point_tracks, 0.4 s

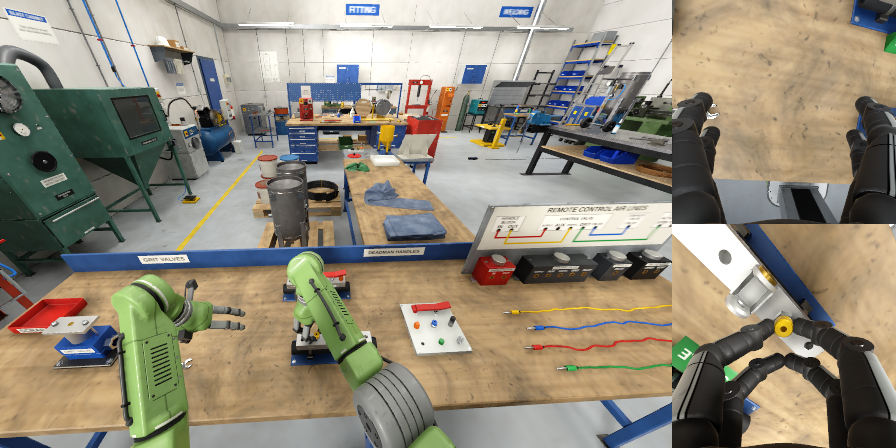R -72 322 681, 0 85 53, -61 42 -67, 13, tips 18 -14 147, 18 15 147, -18 7 144, -18 -7 144. L -339 286 627, 7 57 82, 98 -21 6, 126, tips 18 74 147, 18 -74 147, -18 -74 147, -18 74 147. Base. Camera 736, 0 -84 -54
0: (308.7, 303.5, 0.617)
1: (314.8, 325.4, 0.692)
2: (307.4, 333.5, 0.670)
3: (0.018, -0.014, 0.147)
4: (0.018, 0.015, 0.147)
5: (-0.018, 0.007, 0.144)
6: (-0.018, -0.007, 0.144)
10: (187.1, 315.6, 0.529)
11: (239.6, 319.3, 0.632)
12: (186.6, 331.9, 0.623)
13: (0.018, 0.074, 0.147)
14: (0.018, -0.074, 0.147)
15: (-0.018, -0.074, 0.147)
16: (-0.018, 0.074, 0.147)
base: (0.000, 0.000, 0.000)

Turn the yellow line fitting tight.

0: (313.7, 301.6, 0.622)
1: (319.1, 327.1, 0.687)
2: (312.4, 327.5, 0.686)
3: (0.018, -0.006, 0.144)
4: (0.018, 0.004, 0.143)
5: (-0.018, 0.005, 0.143)
6: (-0.018, -0.005, 0.143)
10: (187.2, 315.6, 0.529)
11: (239.6, 319.3, 0.632)
12: (186.7, 331.9, 0.623)
